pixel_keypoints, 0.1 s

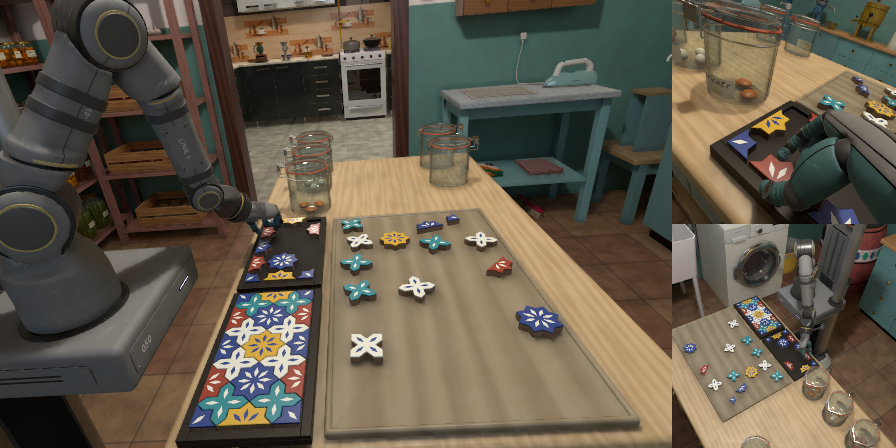R -162 11 939, -5 56 83, 96 -20 19, 16, tips 12 19 104, 12 60 105, 6 37 55. Base. Camera 1223, -8 -89 -44

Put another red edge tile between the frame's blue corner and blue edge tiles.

R425458499422508498440502500t500498501i500501500m500500505 B500500500
